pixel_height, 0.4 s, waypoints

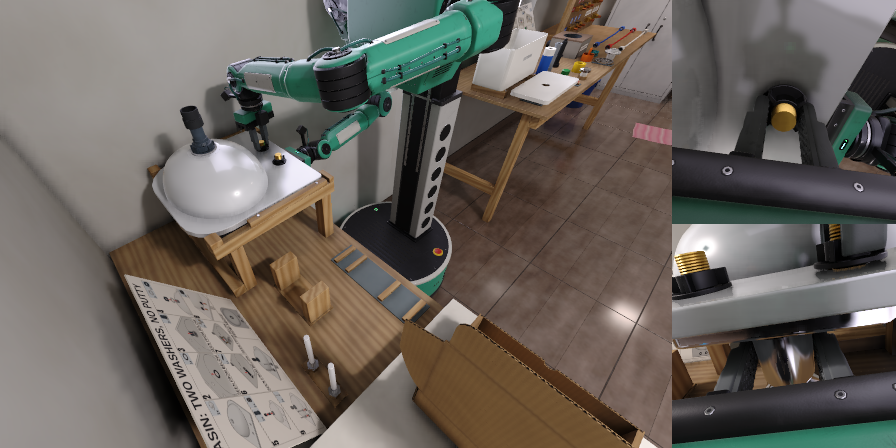R -234 574 841, -70 -12 -71, -71 1 70, 44. L -262 507 886, 1 100 0, 61 0 79, 26. Base. Camera 751, -3 70 71, 100 5 0

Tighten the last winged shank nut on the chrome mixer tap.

R271168178500501500481 L260143245500605500494 B500500500
